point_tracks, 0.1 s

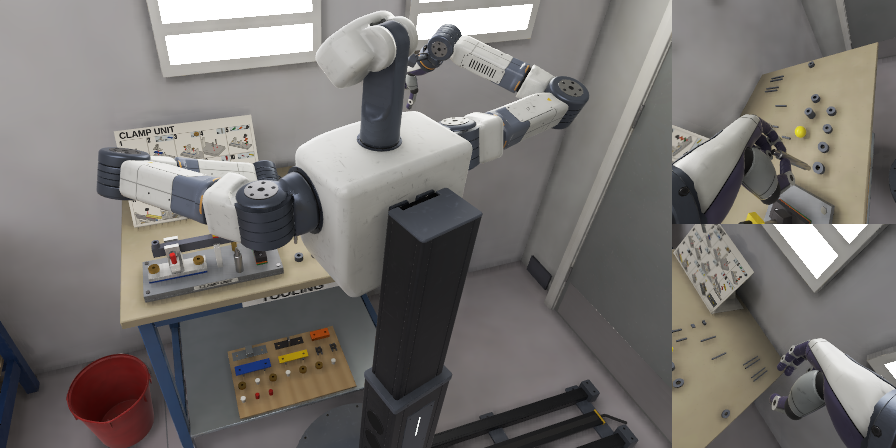R 191 -353 1431, -1 77 64, -68 -47 56, 36, tips 15 21 124, 24 72 125, 6 72 125, -10 40 66, -22 39 59. L -114 -11 1380, -1 77 63, -45 56 -69, 2, tips 18 -34 106, 18 -57 108, 6 -45 63, -10 -43 56, -22 -42 51. Base. Camera 1015, 2 -77 -63
0: (405.5, 59.8, 1.354)
1: (408.6, 103.8, 1.415)
2: (394.0, 97.4, 1.446)
3: (0.015, 0.021, 0.124)
4: (0.024, 0.072, 0.125)
5: (0.006, 0.072, 0.125)
6: (-0.010, 0.040, 0.066)
7: (-0.022, 0.039, 0.059)
10: (292.2, 183.6, 1.304)
11: (292.1, 221.3, 1.373)
12: (296.1, 217.0, 1.388)
13: (0.018, -0.034, 0.106)
14: (0.018, -0.057, 0.108)
15: (0.006, -0.045, 0.063)
16: (-0.010, -0.043, 0.056)
17: (-0.022, -0.042, 0.051)
base: (0.000, 0.000, 0.000)

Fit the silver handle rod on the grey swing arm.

0: (405.5, 59.7, 1.354)
1: (408.7, 103.7, 1.415)
2: (394.1, 97.3, 1.446)
5: (0.007, 0.072, 0.125)
7: (-0.021, 0.039, 0.059)
10: (284.9, 168.5, 1.269)
11: (285.2, 207.9, 1.338)
12: (289.1, 203.8, 1.352)
13: (0.018, -0.036, 0.104)
14: (0.020, -0.051, 0.106)
16: (-0.011, -0.042, 0.056)
17: (-0.021, -0.041, 0.052)
